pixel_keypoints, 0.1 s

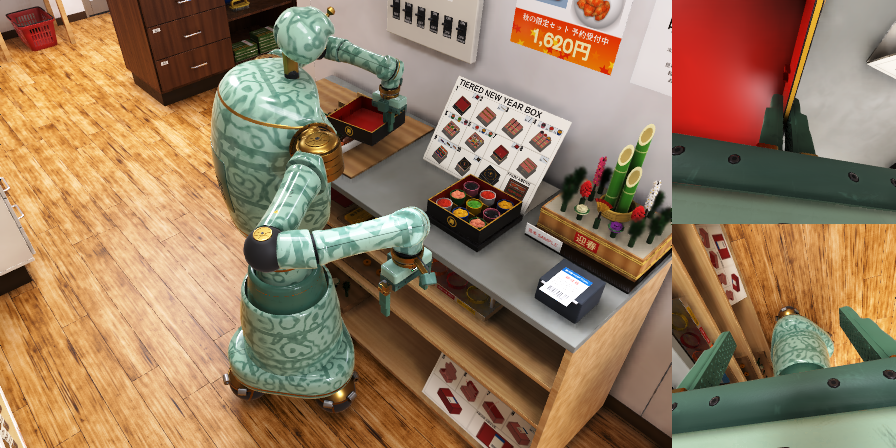R 156 164 1274, 5 76 65, -77 44 -46, 110. L 181 -334 1933, 3 77 64, 77 38 -51, 5. Base. Camera 1112, -4 -76 -65

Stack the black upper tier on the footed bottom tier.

R569550500587586500546628500 L562313479562363482559360479 B500500500
